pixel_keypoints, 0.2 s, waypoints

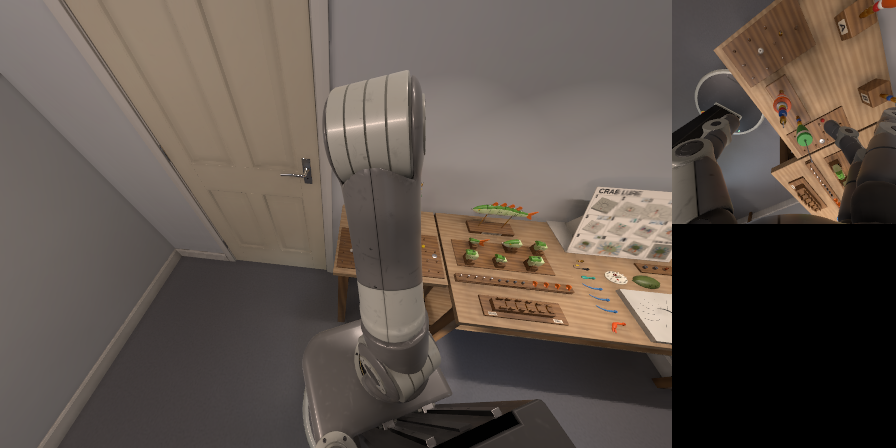R 188 2 831, 2 62 79, 66 -60 45, 117, tips 0 -74 176, 30 124 158, 0 67 178, -30 125 157. Camera 871, 0 -64 -77

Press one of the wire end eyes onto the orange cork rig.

R555466500540514505558485496t500507500i500501499m500488500r500500500
